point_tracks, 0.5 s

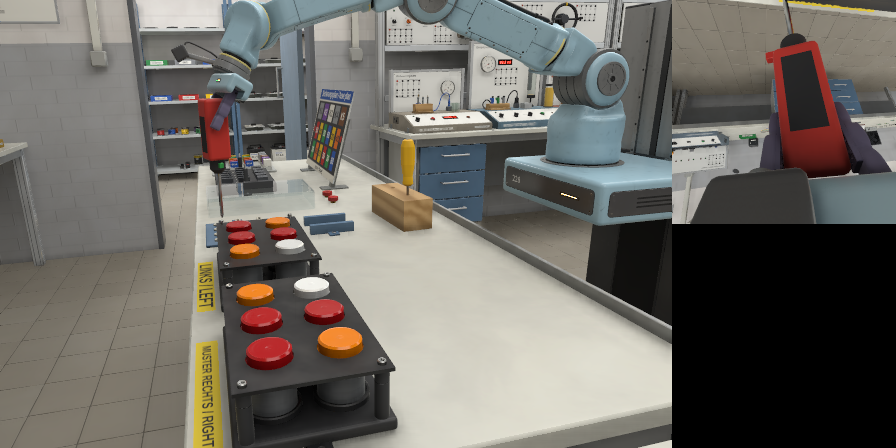R -234 -188 920, -42 91 -3, 55 23 -80, 41. Base. Camera 335, -3 -96 -28
0: (234.8, 60.9, 0.923)
1: (201.3, 118.9, 0.945)
2: (213.0, 121.1, 0.895)
base: (0.000, 0.000, 0.000)

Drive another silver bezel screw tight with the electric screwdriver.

0: (233.4, 62.5, 0.921)
1: (200.7, 120.7, 0.938)
2: (210.5, 122.7, 0.897)
